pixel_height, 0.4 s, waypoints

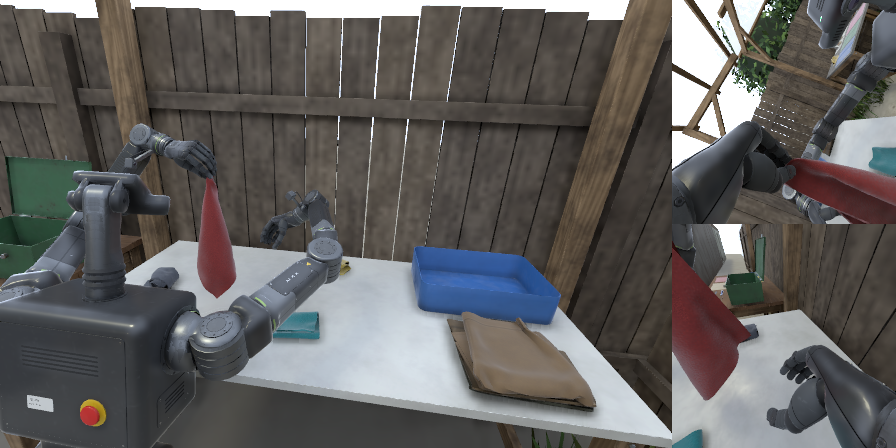R -220 455 1009, -41 80 -43, -72 0 69, 52, tips 15 14 125, 21 81 125, 4 80 125, -12 81 121, -28 83 110. L -372 196 904, 71 70 10, -58 50 64, 0, tips 18 -39 124, 19 -56 127, 4 -52 127, -13 -47 121, -28 -49 109. Base. Camera 641, 1 35 94, 100 -4 0

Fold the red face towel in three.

R266242179501497500500t500500500i500500501r500501500l500500500 L206174444509512500500t501472487i501522491m501510495r500500501l500500500 B500500500
